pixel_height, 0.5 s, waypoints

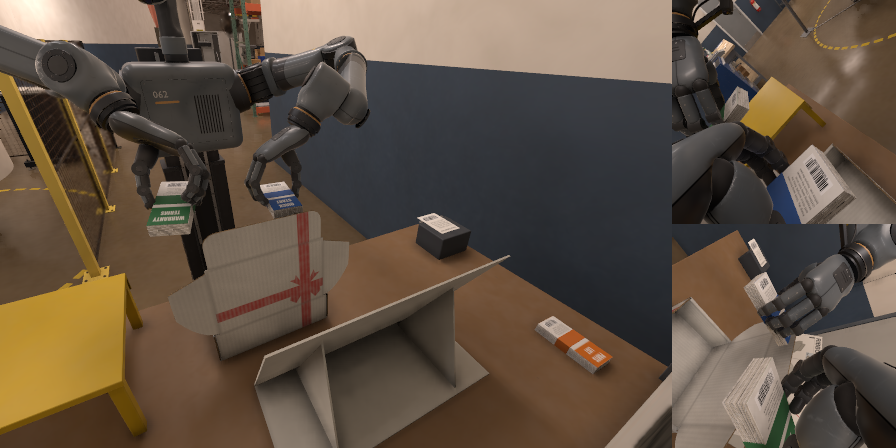R -262 219 459, 13 87 -48, 96 0 27, 50, tips 17 13 124, 27 80 125, 6 77 124, -15 73 121. L -115 262 579, 5 99 -12, 92 1 40, 52, tips 17 -11 124, 26 -79 125, 6 -80 124, -16 -80 121. Base. Camera 563, 1 50 87, 100 -2 0

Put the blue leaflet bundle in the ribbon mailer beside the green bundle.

R211231251500484500485t502519497i499486498m500494499r500500500 L298221225500495500485t501479497i499511498m500507499r500502500 B500500500
